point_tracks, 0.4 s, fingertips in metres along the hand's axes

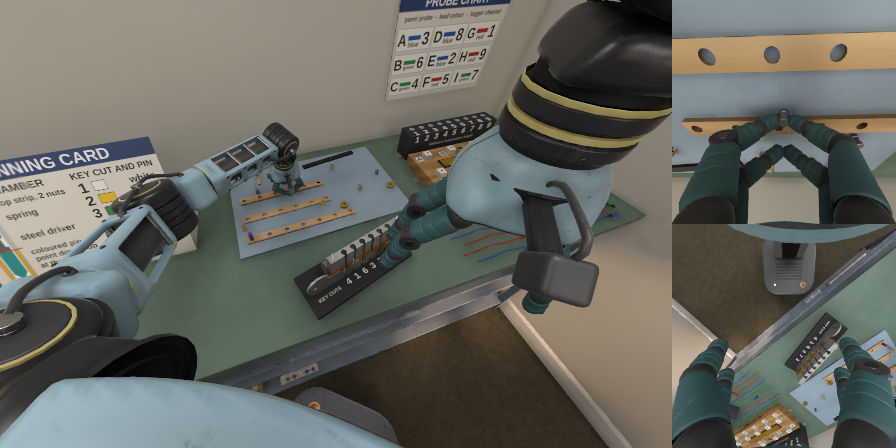R 120 37 238, 0 64 77, -94 -27 22, 112, tips 19 -66 131, 19 66 131, -19 66 131, -19 -66 131. L -159 -123 794, -11 35 93, -95 25 -21, 7, tips 18 11 131, 19 -12 131, -19 -7 128, -19 6 128. Base. Head 20 50. Camera 572, 0 -63 -77
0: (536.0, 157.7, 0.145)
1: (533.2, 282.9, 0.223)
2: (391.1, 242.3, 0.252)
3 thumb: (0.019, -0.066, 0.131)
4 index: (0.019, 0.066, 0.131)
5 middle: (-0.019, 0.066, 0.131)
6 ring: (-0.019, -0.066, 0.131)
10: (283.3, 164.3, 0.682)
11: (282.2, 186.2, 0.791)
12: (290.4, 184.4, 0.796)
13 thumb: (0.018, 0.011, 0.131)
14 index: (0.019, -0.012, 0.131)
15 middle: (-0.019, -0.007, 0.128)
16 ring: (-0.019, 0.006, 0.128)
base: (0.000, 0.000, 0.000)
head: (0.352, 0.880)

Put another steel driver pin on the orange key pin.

0: (536.6, 158.0, 0.145)
1: (533.4, 283.0, 0.223)
2: (391.3, 242.3, 0.252)
10: (282.7, 151.6, 0.634)
11: (283.9, 176.2, 0.745)
12: (290.4, 175.1, 0.748)
13 thumb: (0.018, 0.006, 0.129)
14 index: (0.019, -0.002, 0.127)
15 middle: (-0.019, -0.003, 0.127)
16 ring: (-0.019, 0.004, 0.127)
